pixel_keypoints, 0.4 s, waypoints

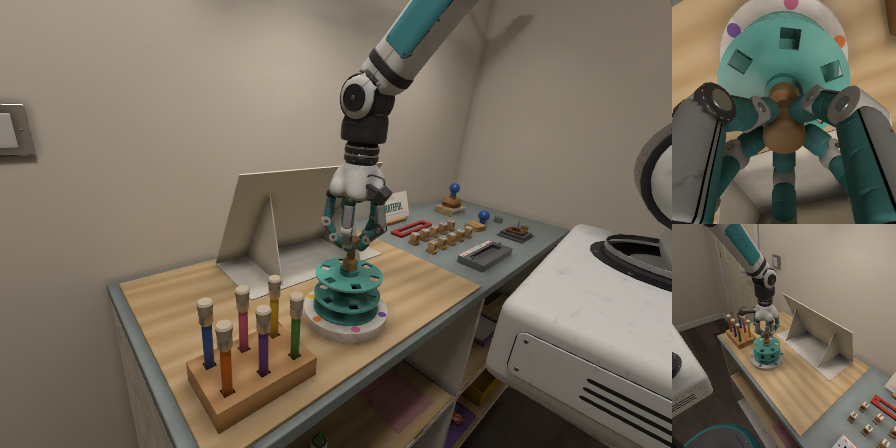R 31 32 614, -8 93 35, -81 -27 53, 23, tips 0 -20 145, 19 -7 146, 12 16 146, -11 16 146, -19 -6 146. Base. Camera 420, 8 -93 -35

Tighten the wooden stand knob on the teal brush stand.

R522430498516528496514519501t500513492i480508487m486483486r513481486l522506486 B500500500
